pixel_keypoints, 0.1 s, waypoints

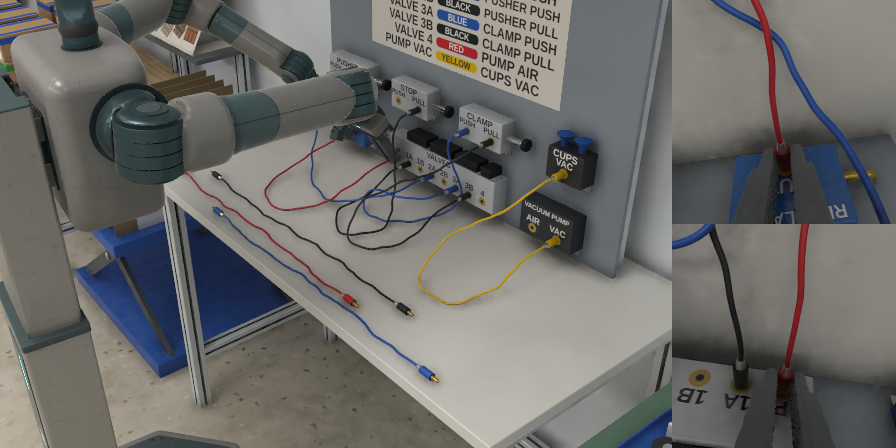R 140 -170 2054, 47 53 70, -60 -39 70, 13. L 25 -245 2190, 48 53 70, -59 -39 70, 13. Base. Camera 979, -3 -86 -51

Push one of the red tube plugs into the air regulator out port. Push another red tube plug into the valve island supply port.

R534354501559399504554395499 L488320501507360499512363504 B501499500
